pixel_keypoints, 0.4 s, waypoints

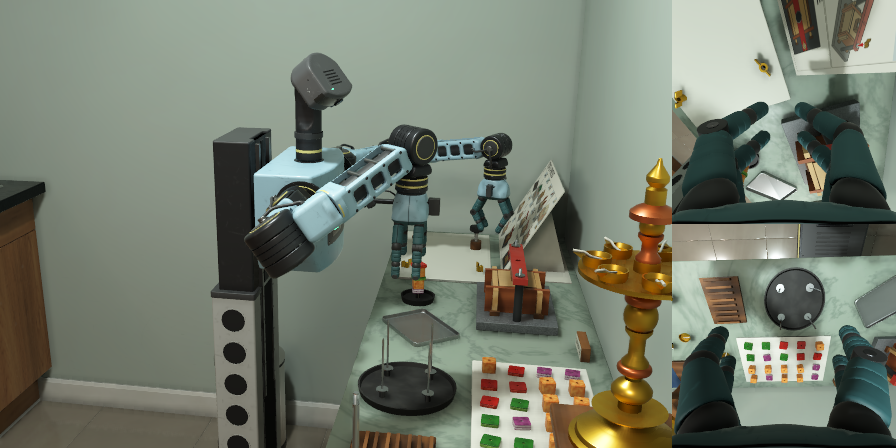R 138 68 1441, 0 96 29, 19 -28 94, 112, tips 19 -66 131, 19 66 131, -19 66 131, -19 -66 131. L 429 4 2108, 0 96 29, 88 14 -46, 26, tips 19 19 131, 19 -24 131, -19 -24 131, -19 24 131. Base. Camera 776, 0 -96 -29

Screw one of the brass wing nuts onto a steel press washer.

R574461500568570500575536500r500500500 L647469533650529538639530527t500493499i500512498m500512498r500489498 B500500500
